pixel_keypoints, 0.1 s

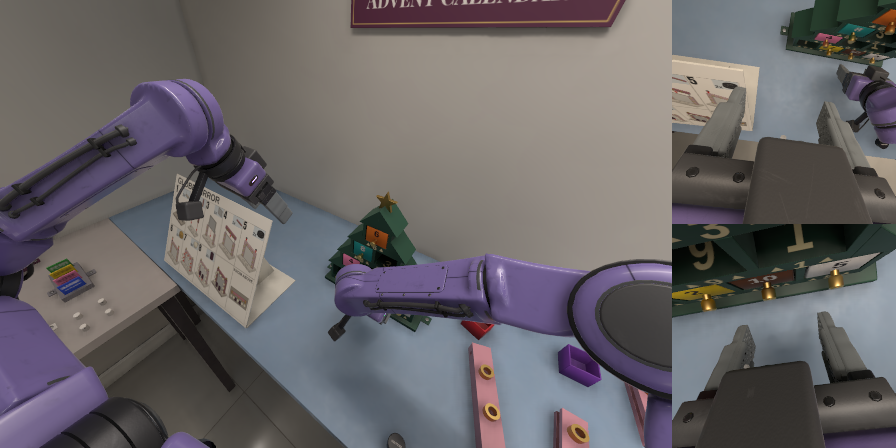R 94 218 622, 27 47 84, 81 37 -46, 64. L -129 -32 469, 28 46 84, 80 37 -47, 72. Base. Camera 1467, 0 -78 -62

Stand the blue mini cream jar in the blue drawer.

R551617434539621444570649441 L393413499449486499418462499 B500500500
